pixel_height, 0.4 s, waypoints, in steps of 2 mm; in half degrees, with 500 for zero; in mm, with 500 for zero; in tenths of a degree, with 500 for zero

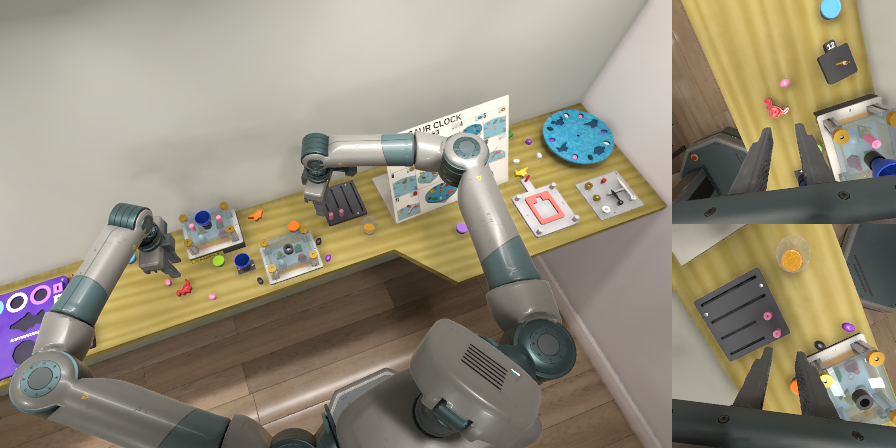R -69 1078 628, 0 100 0, -26 0 -97, 31. L -459 1053 433, 0 100 0, -16 0 99, 31. Base. Camera 2041, -3 88 47, 100 3 0

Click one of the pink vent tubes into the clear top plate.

R326205472499494500500 L174266494499502500500 B500500500
